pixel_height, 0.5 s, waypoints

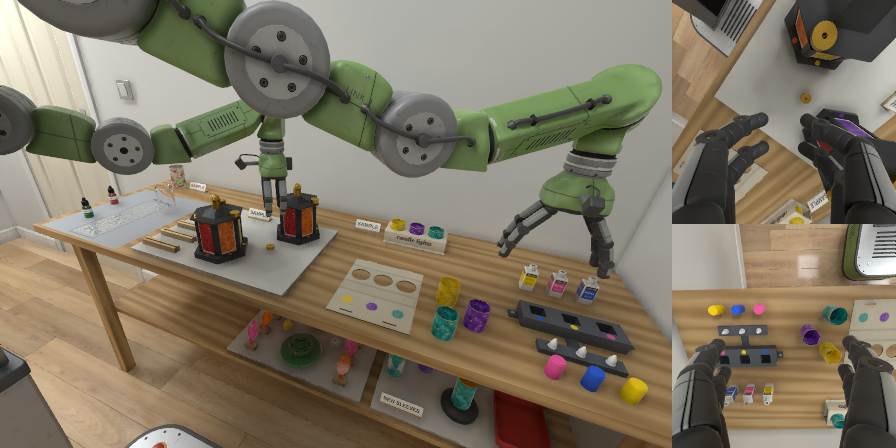R 391 268 453, 0 100 0, -93 0 37, 126, tips 18 -74 147, 18 74 147, -18 74 147, -18 -74 147. L -151 327 749, -1 100 0, -29 0 96, 35, tips 19 25 146, 18 -26 147, -18 -25 146, -18 25 146. Base. Camera 499, 2 44 90, 100 -4 0

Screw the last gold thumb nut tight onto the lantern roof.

R549254231500500500500 L271228093501404499499t500500500i500500500m500500500r500500500 B500500500
